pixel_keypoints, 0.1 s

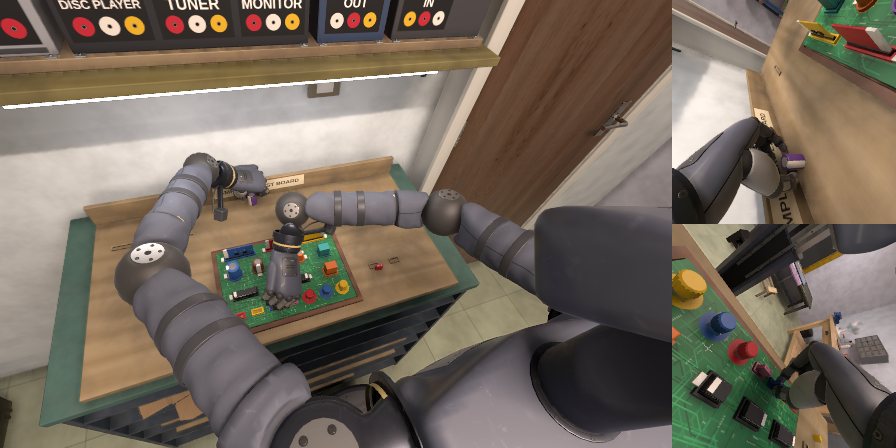R -136 179 721, -49 67 56, 34 74 -59, 0, tips 16 38 125, 17 55 126, 6 45 63, -10 43 56, -22 42 51. L -237 -80 908, -23 23 94, -94 20 -28, 21, tips 15 -21 125, 15 -72 126, 6 -43 74, -10 -40 66, -21 -39 60. Camera 739, 11 -61 -78

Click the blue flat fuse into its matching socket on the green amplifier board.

R459572495436611498439627492t500511497i501491497m500500500r500500500l501499500 L416434500410458501421455498t500500500i500501500m500500500l500500500
